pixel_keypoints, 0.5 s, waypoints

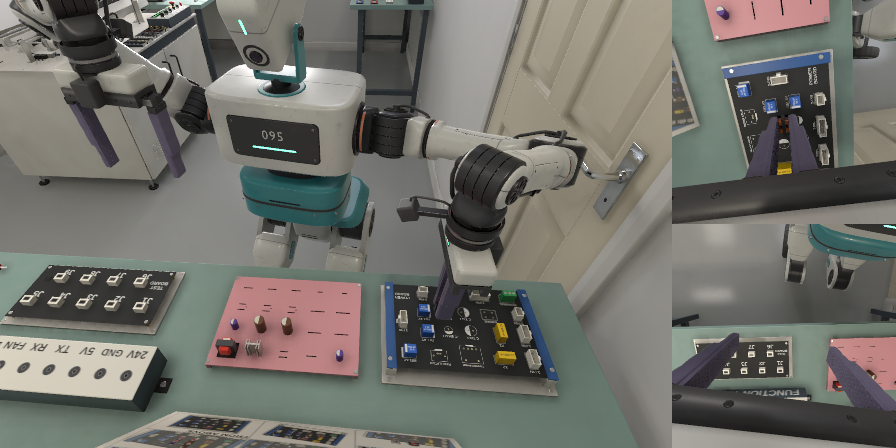R -341 -107 619, 1 73 69, 97 16 -19, 128. L 177 135 577, 0 73 68, 8 -68 73, 14. Base. Camera 583, -1 -73 -69

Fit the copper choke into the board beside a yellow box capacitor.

R277310500273400500344417500 L680545543653605533658626541 B500500500
